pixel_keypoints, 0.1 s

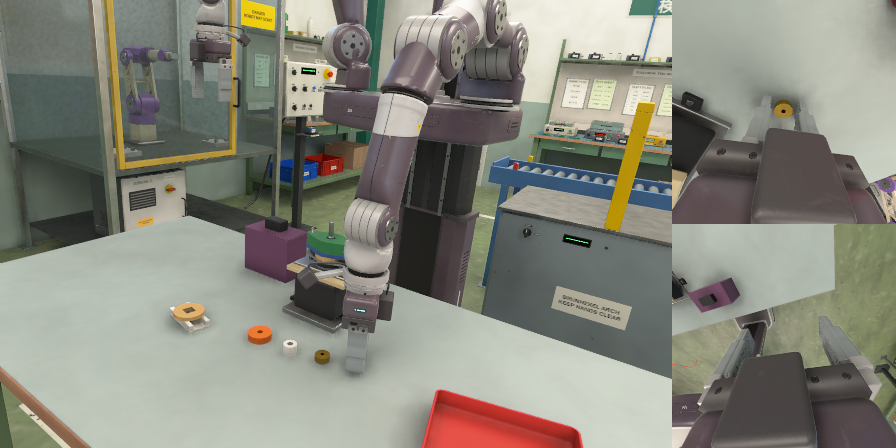R -299 -309 1079, -8 94 32, -77 -26 58, 94. L 33 210 719, -8 95 31, -16 30 -94, 36. Base. Camera 438, 7 -95 -31

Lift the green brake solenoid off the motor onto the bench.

R374226500 L528575491519693491523664492 B500500500
